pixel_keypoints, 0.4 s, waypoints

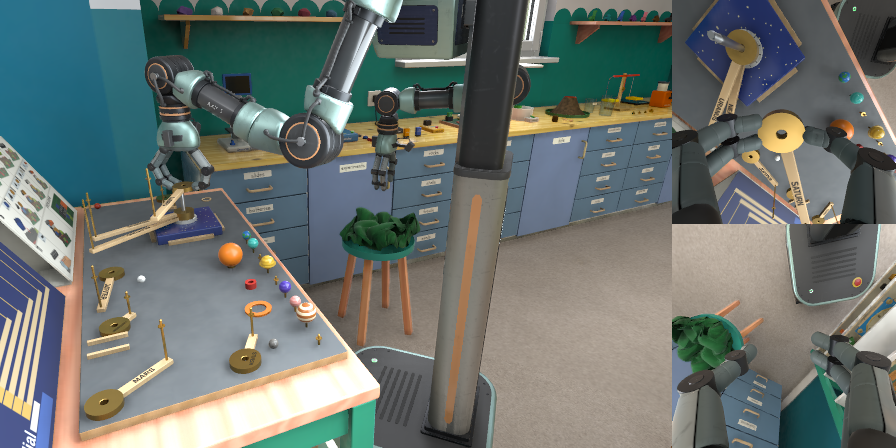R 148 -129 1409, 0 91 42, -47 37 -80, 60, tips 0 -39 146, 12 38 146, -12 38 146. L -322 -74 1003, 0 92 39, 96 11 -25, 39, tips 0 27 130, 12 -28 131, -12 -29 131. Base. Camera 477, 1 -92 -39

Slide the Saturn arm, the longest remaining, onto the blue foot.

R550376500554428502542442497t500500500i500501500m500501500 L337347590350426581338422589t500484493i500513495m500514495 B500500500
